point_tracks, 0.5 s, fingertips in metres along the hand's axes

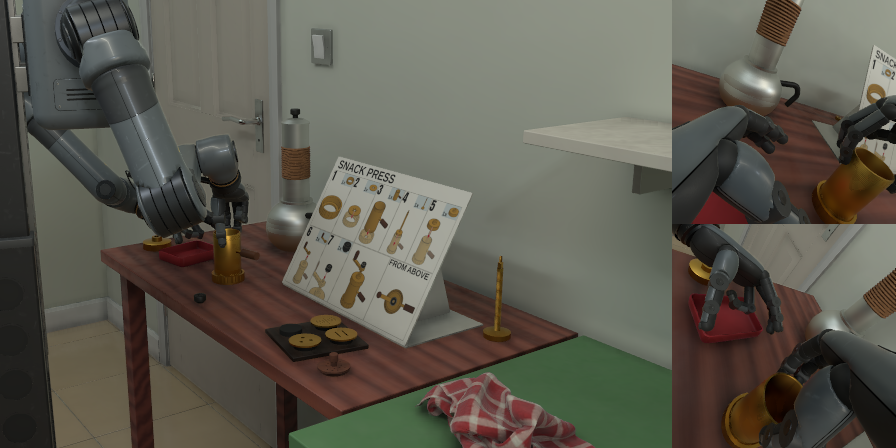R -231 25 1865, -1 97 26, 15 -26 95, 49, tips 17 13 123, 26 79 125, 6 78 124, -13 42 57. L -305 23 1966, 54 64 -55, -79 17 -59, 90, tips 17 7 124, 28 -99 125, 6 -100 125, -13 -40 66. Base. Camera 616, 0 -96 -27
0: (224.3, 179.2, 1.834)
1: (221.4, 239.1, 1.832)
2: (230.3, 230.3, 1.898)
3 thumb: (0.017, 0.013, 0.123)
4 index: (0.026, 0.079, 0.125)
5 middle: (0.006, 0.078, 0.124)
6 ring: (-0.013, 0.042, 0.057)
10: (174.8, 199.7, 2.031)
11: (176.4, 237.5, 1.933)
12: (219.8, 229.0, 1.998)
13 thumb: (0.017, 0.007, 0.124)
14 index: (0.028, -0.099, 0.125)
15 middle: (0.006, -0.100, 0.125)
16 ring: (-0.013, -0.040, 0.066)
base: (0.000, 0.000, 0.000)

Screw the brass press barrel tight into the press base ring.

0: (224.0, 181.2, 1.834)
1: (213.5, 237.8, 1.856)
2: (238.4, 235.1, 1.876)
3 thumb: (0.021, 0.049, 0.115)
4 index: (0.025, 0.061, 0.122)
5 middle: (0.006, 0.061, 0.120)
6 ring: (-0.013, 0.041, 0.058)
10: (175.0, 199.8, 2.033)
11: (176.6, 237.6, 1.934)
12: (220.0, 229.1, 1.999)
15 middle: (0.006, -0.100, 0.124)
